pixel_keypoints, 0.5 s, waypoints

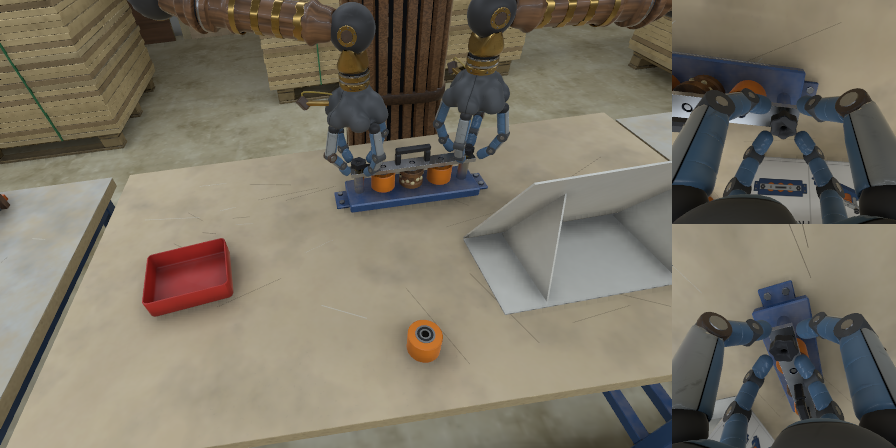R 51 -140 868, 8 72 69, 80 -46 38, 49, tips 0 -34 179, 34 -1 178, -1 34 179, -34 0 179. L 298 -175 878, 8 72 69, 51 -63 59, 49, tips 0 35 179, 35 0 179, 0 -34 178, -34 -1 178. Base. Camera 612, -8 -72 -69

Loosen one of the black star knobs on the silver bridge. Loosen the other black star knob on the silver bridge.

R519334501505404528537410474t500500500i501500499m500500500r501500500 L637311500645383476612388523t500500500i500500500m500500500r500500500 B500500500
